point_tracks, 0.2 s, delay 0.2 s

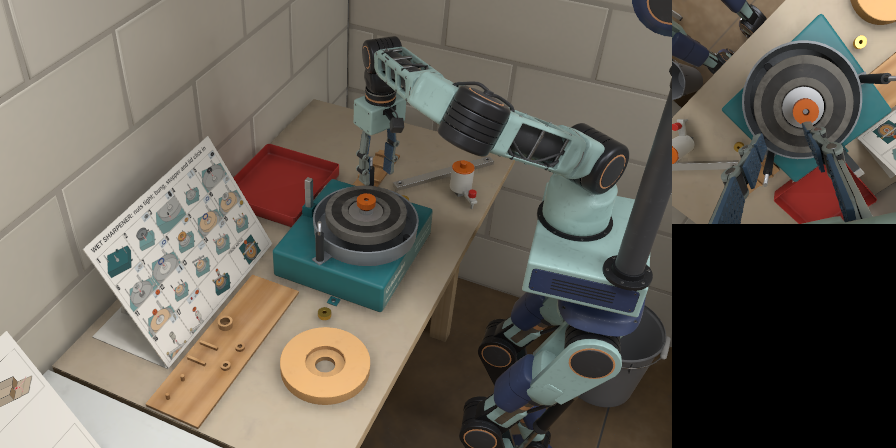R 89 -119 1733, -1 75 66, -79 39 -46, 55. Base. Camera 2032, 1 -76 -64
0: (378.2, 122.5, 1.655)
1: (389.0, 162.3, 1.751)
2: (362.4, 174.8, 1.716)
base: (0.000, 0.000, 0.000)

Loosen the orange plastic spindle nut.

0: (368.3, 134.3, 1.632)
1: (380.7, 175.0, 1.725)
2: (352.0, 186.5, 1.694)
